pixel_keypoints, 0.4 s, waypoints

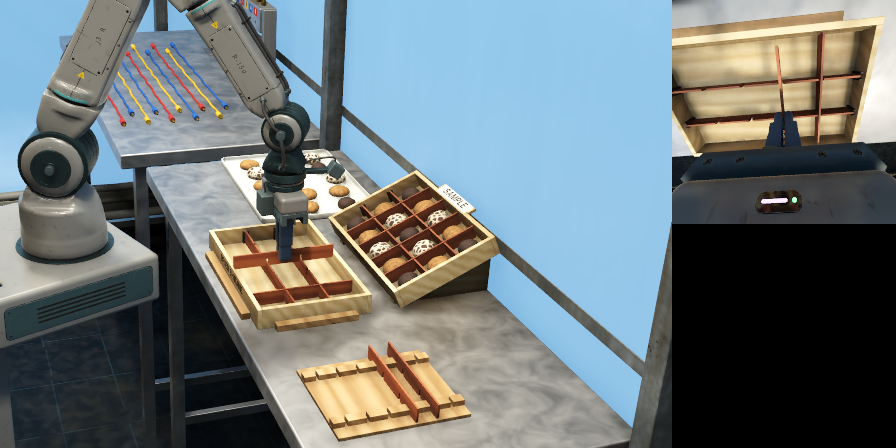R -89 47 1784, -4 91 41, 35 40 -85, 2. Base. Camera 1706, 4 -91 -41

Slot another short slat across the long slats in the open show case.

R456449505453542504456549506 B500500500
